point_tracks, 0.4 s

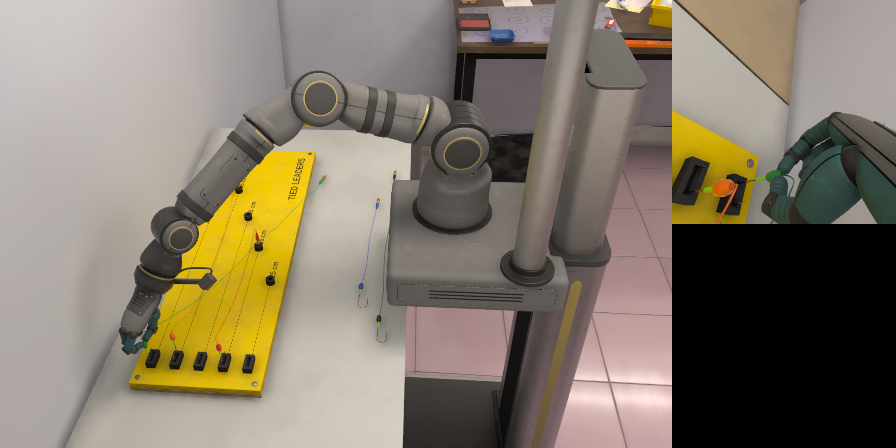R -330 206 1139, -14 70 70, -51 56 -65, 0, tips 14 30 90, 16 46 91, 6 38 55. Base. Camera 935, -4 -78 -63
0: (136.1, 300.4, 1.055)
1: (145.0, 339.8, 1.146)
2: (136.7, 347.7, 1.133)
3: (0.014, 0.030, 0.090)
4: (0.016, 0.046, 0.091)
5: (0.006, 0.038, 0.055)
base: (0.000, 0.000, 0.000)

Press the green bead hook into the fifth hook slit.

0: (136.1, 292.9, 1.046)
1: (146.0, 330.6, 1.140)
2: (133.9, 341.9, 1.122)
3: (0.014, 0.025, 0.090)
4: (0.015, 0.055, 0.092)
5: (0.006, 0.037, 0.062)
